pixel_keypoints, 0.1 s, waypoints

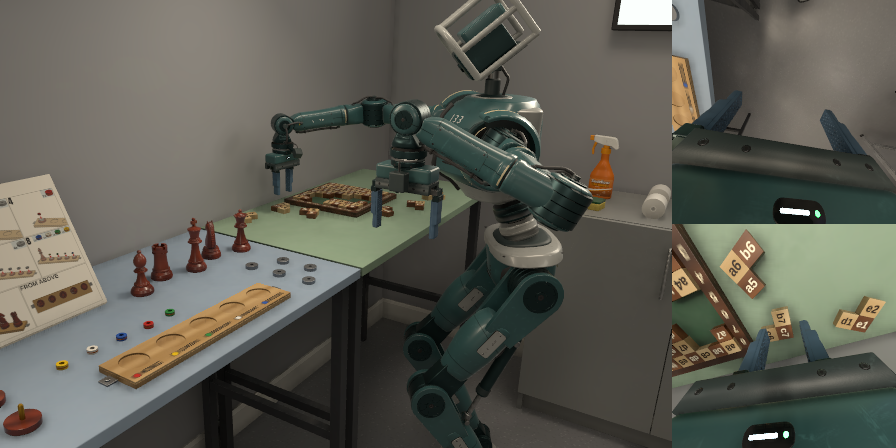R -170 -111 1926, -2 95 32, -62 24 -74, 43. L 132 4 1161, -1 95 31, 84 18 -51, 110. Base. Camera 1373, 2 -95 -31

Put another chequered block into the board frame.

R446392500453444500440450500 L570409501598509501538491501 B498499499
